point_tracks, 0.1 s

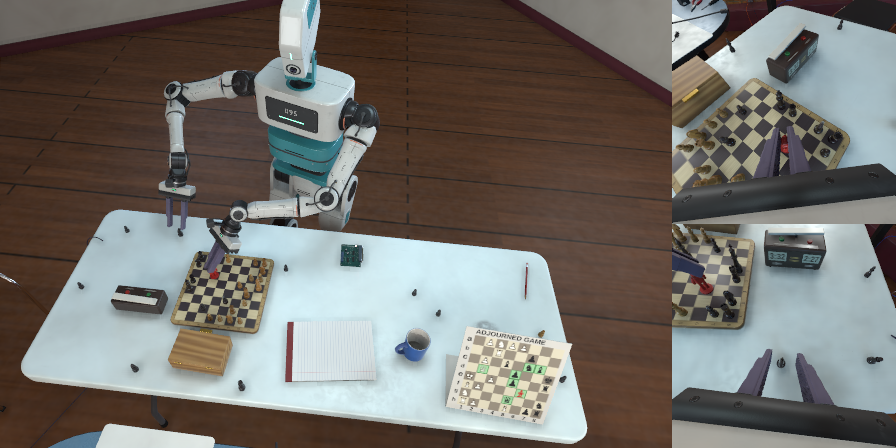R -629 3 1738, -15 92 35, -97 -20 11, 44. L -460 158 1605, -50 79 37, -62 -62 48, 13. Base. Camera 2173, 4 -63 -77
0: (176.2, 195.0, 1.695)
1: (183.1, 225.4, 1.734)
2: (168.0, 222.2, 1.741)
10: (222.1, 240.9, 1.561)
11: (206.7, 263.3, 1.613)
12: (211.1, 269.3, 1.597)
base: (0.000, 0.000, 0.000)

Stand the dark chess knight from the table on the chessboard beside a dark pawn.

0: (178.1, 199.5, 1.715)
1: (185.0, 229.5, 1.754)
2: (170.0, 226.3, 1.761)
10: (222.2, 241.1, 1.562)
11: (207.6, 264.7, 1.611)
12: (210.3, 268.3, 1.602)
